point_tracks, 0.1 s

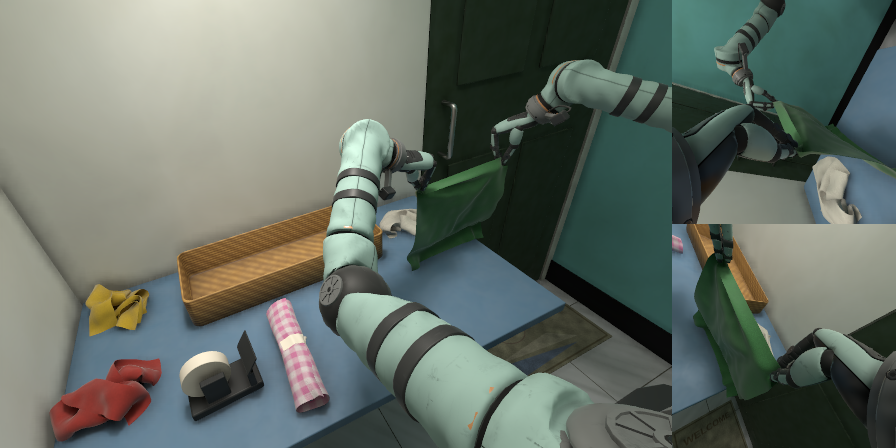R 381 -150 819, 2 85 53, -81 -30 51, 0, tips 13 33 105, 18 42 105, 3 37 104. L 180 -83 750, 23 48 85, -90 43 0, 0, tips 12 -35 105, 19 -40 105, 5 -38 105. Base. Camera 1370, -8 -83 -56
0: (512.1, 105.4, 0.755)
1: (503.9, 159.3, 0.814)
2: (494.9, 157.6, 0.824)
3: (0.013, 0.033, 0.105)
4: (0.018, 0.042, 0.105)
5: (0.003, 0.037, 0.104)
10: (418.1, 146.5, 0.649)
11: (415.5, 186.2, 0.750)
12: (424.0, 182.1, 0.750)
13: (0.012, -0.035, 0.105)
14: (0.019, -0.040, 0.105)
15: (0.005, -0.038, 0.105)
base: (0.000, 0.000, 0.000)

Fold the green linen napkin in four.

0: (516.6, 112.3, 0.750)
1: (509.4, 166.4, 0.806)
2: (500.2, 164.8, 0.816)
3: (0.015, 0.057, 0.095)
4: (0.016, 0.026, 0.098)
5: (0.004, 0.032, 0.102)
10: (422.0, 154.3, 0.643)
11: (420.1, 194.4, 0.742)
12: (428.7, 190.3, 0.742)
13: (0.015, -0.057, 0.095)
14: (0.016, -0.027, 0.099)
15: (0.004, -0.031, 0.101)
